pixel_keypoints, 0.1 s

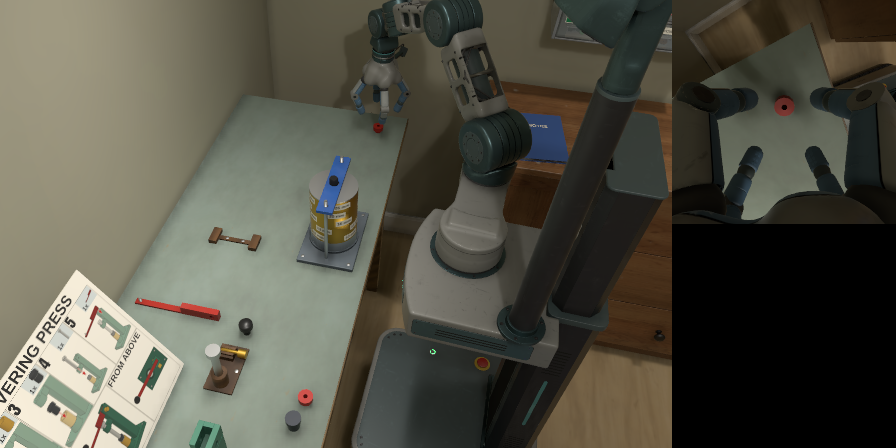R 122 -327 1674, -1 68 73, 10 73 -68, 80, tips 0 -49 157, 50 0 158, 0 50 157, -49 0 157. Base. Camera 1878, 0 -69 -73

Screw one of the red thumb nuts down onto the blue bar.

R544286516540328510543353520t500512500i487500500m500487500r513500500
